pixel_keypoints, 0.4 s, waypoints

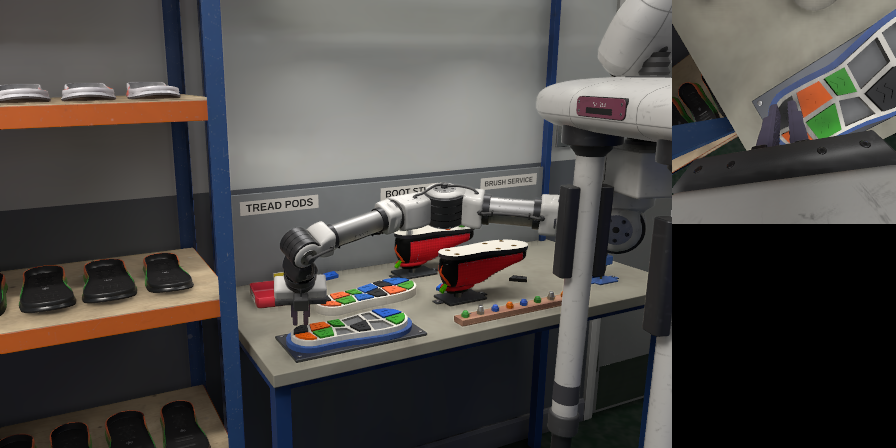R -81 215 1405, -3 75 66, 100 -3 9, 13. Base. Camera 597, -2 -97 -23

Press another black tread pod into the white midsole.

R464589501456643501473642501 B500500500
